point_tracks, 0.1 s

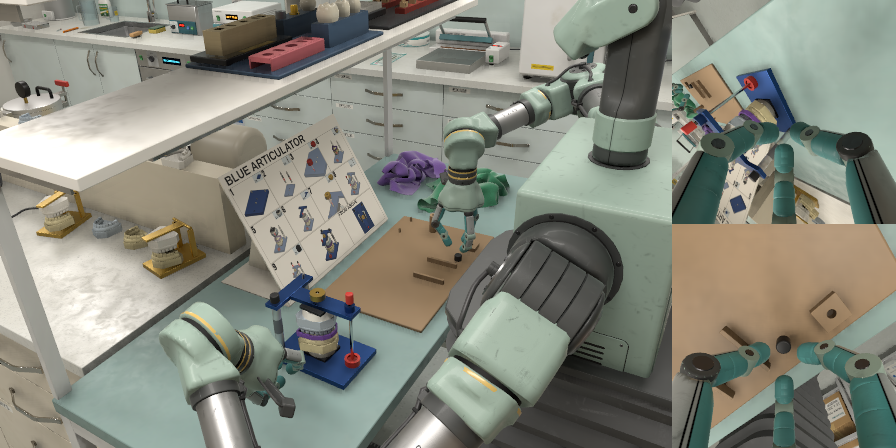R 272 38 1364, 6 88 48, 96 8 -26, 29, tips 0 -23 147, 19 11 146, -19 11 147. L -83 221 931, 32 35 88, -28 92 -26, 12, tips 0 15 147, 12 -7 146, -12 -7 147. Base. Camera 763, -6 -87 -48
0: (460.4, 191.1, 1.306)
1: (446.9, 239.0, 1.370)
2: (469.3, 241.0, 1.357)
3: (0.000, -0.023, 0.147)
4: (0.019, 0.011, 0.146)
5: (-0.019, 0.011, 0.147)
10: (244.2, 357.2, 0.826)
11: (277.0, 380.1, 0.927)
12: (283.3, 359.1, 0.936)
13: (0.000, 0.015, 0.147)
14: (0.012, -0.007, 0.146)
15: (-0.012, -0.007, 0.147)
base: (0.000, 0.000, 0.000)

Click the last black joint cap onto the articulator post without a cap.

0: (460.3, 192.4, 1.308)
1: (446.9, 240.3, 1.372)
2: (469.1, 242.3, 1.359)
10: (244.0, 357.4, 0.826)
11: (276.8, 380.3, 0.927)
12: (283.2, 359.0, 0.936)
13: (0.000, 0.014, 0.147)
14: (0.012, -0.007, 0.147)
